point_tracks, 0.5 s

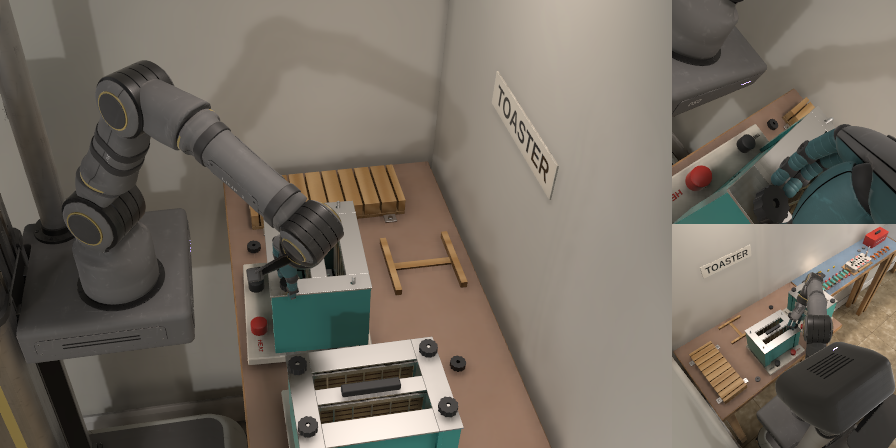R -72 87 1185, 0 75 66, -28 -63 72, 33, tips 13 17 104, 18 62 105, 4 62 105. Base. Camera 1009, 0 -76 -65
0: (284.0, 220.4, 1.106)
1: (291.4, 292.7, 1.166)
2: (283.2, 268.7, 1.204)
3: (0.013, 0.017, 0.104)
4: (0.018, 0.062, 0.105)
5: (0.004, 0.062, 0.105)
base: (0.000, 0.000, 0.000)

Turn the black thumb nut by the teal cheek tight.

0: (283.9, 219.5, 1.107)
1: (289.6, 289.3, 1.170)
2: (284.6, 271.4, 1.199)
3: (0.013, 0.023, 0.104)
4: (0.018, 0.054, 0.106)
5: (0.004, 0.054, 0.105)
